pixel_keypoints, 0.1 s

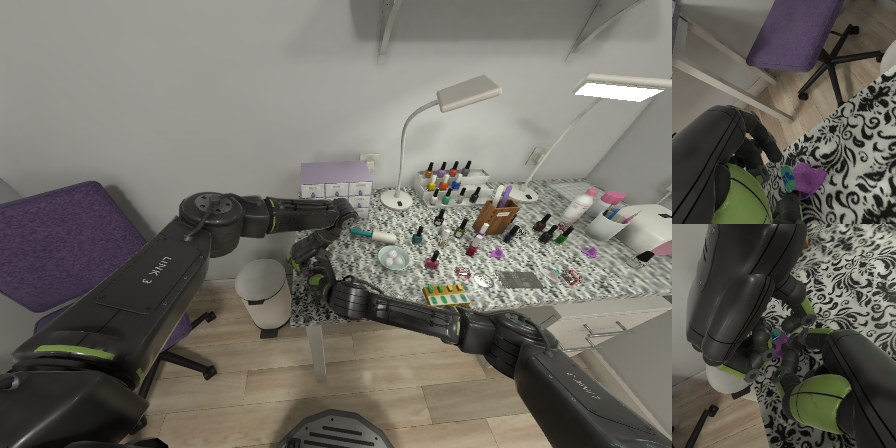R -94 176 629, -81 34 47, 40 -28 88, 0, tips 33 78 95, 29 109 121, 5 40 64, -10 37 59, -22 37 55. L -87 135 680, 2 82 57, 99 -8 9, 19, tips 17 -23 107, 17 -71 108, 7 -43 74, -10 -40 66, -21 -39 60. Base. Head 7 42. Camera 1331, 0 -74 -68

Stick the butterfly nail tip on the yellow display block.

R500578503464595502468590502t500500500i500501499m500500500r500500500l500500500 L467519501476565501466565502t500501500i500500500m500500500r500500500l501500499 B500500500 E499500
